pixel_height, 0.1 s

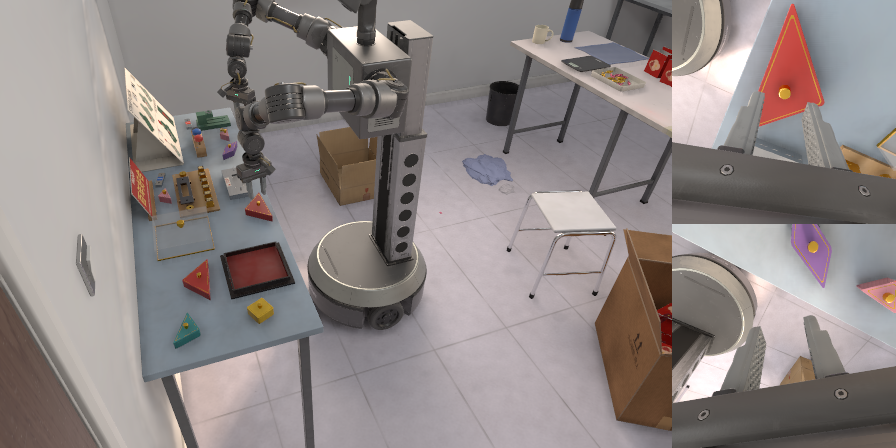R -369 942 1832, 0 100 0, -87 0 49, 37. L -270 1016 1417, 0 100 0, -83 0 -56, 37. Base. Camera 1096, 0 63 78, 100 0 0

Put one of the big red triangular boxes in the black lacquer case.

R238117143500542500500 L256192080500500500500 B500500500
